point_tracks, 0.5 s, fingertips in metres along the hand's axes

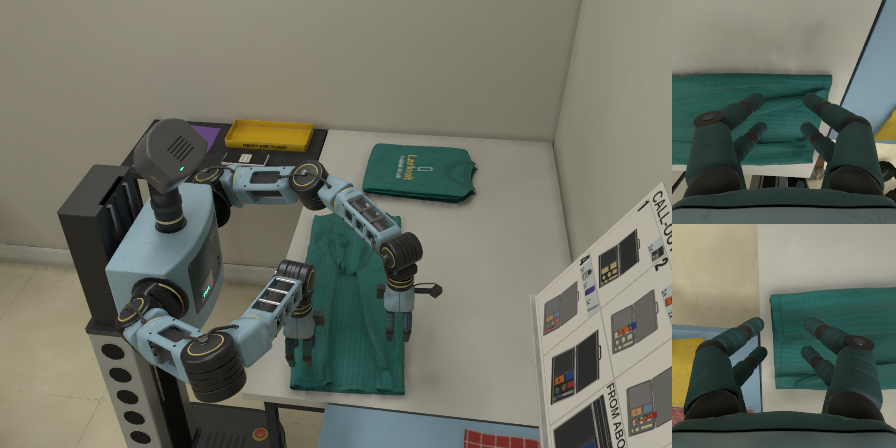R -75 283 1544, 3 79 61, 7 -61 79, 40, tips 19 -28 131, 19 28 131, -19 28 131, -19 -28 131. L 139 231 1569, 2 79 61, -7 61 -79, 40, tips 19 28 131, 19 -28 131, -19 -28 131, -19 28 131. Base. Camera 1270, -3 -79 -61
0: (297.8, 312.4, 1.470)
1: (299.6, 361.4, 1.520)
2: (302.4, 341.0, 1.567)
3 thumb: (0.019, -0.028, 0.131)
4 index: (0.019, 0.028, 0.131)
5 middle: (-0.019, 0.028, 0.131)
6 ring: (-0.019, -0.028, 0.131)
10: (398.6, 286.6, 1.496)
11: (396.8, 335.7, 1.545)
12: (396.7, 316.4, 1.593)
13 thumb: (0.019, 0.028, 0.131)
14 index: (0.019, -0.028, 0.131)
15 middle: (-0.019, -0.028, 0.131)
16 ring: (-0.019, 0.028, 0.131)
base: (0.000, 0.000, 0.000)

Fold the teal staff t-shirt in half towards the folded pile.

0: (302.9, 300.5, 1.498)
1: (304.6, 348.9, 1.549)
2: (307.2, 329.1, 1.596)
10: (398.5, 286.6, 1.495)
11: (396.7, 335.8, 1.545)
12: (396.6, 316.5, 1.592)
15 middle: (-0.019, -0.029, 0.131)
base: (-0.004, -0.031, 0.000)
